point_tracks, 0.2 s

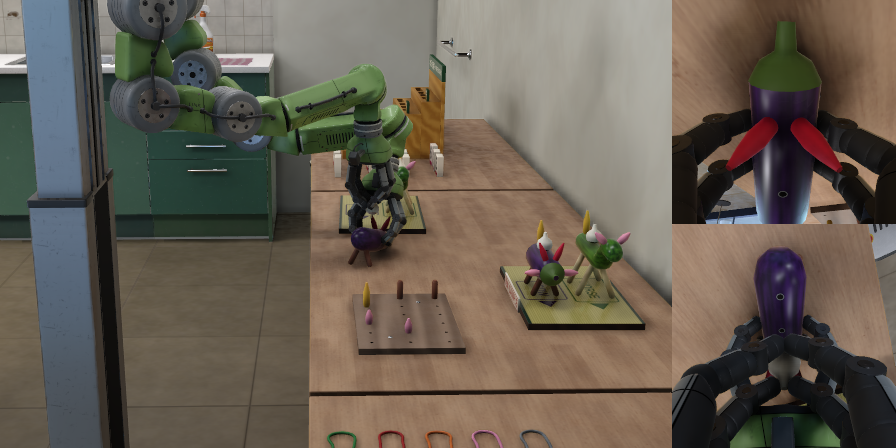R 74 -51 2066, 5 92 40, -92 -11 36, 0, tips 18 -6 146, 18 7 146, -18 10 146, -18 -10 146. L 83 29 2106, -16 98 -12, 92 10 -37, 39, tips 19 27 146, 18 -28 146, -18 -30 146, -18 29 146. Base. Camera 646, 0 -96 -27
0: (367.7, 146.1, 2.018)
1: (374.1, 199.7, 2.062)
2: (365.3, 198.7, 2.069)
3: (0.018, -0.006, 0.146)
4: (0.018, 0.007, 0.146)
5: (-0.018, 0.010, 0.146)
6: (-0.018, -0.010, 0.146)
10: (381.4, 182.8, 2.120)
11: (385.9, 237.9, 2.095)
12: (360.5, 235.0, 2.117)
13: (0.019, 0.027, 0.146)
14: (0.018, -0.028, 0.146)
15: (-0.018, -0.030, 0.146)
16: (-0.018, 0.029, 0.146)
base: (0.000, 0.000, 0.000)

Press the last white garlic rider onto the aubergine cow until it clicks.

0: (367.6, 148.8, 2.018)
1: (374.1, 202.5, 2.061)
2: (365.3, 201.6, 2.069)
3: (0.018, -0.004, 0.145)
4: (0.018, 0.004, 0.144)
5: (-0.018, 0.006, 0.145)
6: (-0.018, -0.006, 0.144)
10: (381.5, 182.7, 2.120)
11: (382.7, 237.4, 2.098)
12: (363.8, 235.2, 2.115)
13: (0.019, 0.003, 0.138)
14: (0.018, 0.006, 0.133)
15: (-0.018, 0.005, 0.133)
16: (-0.018, -0.005, 0.133)
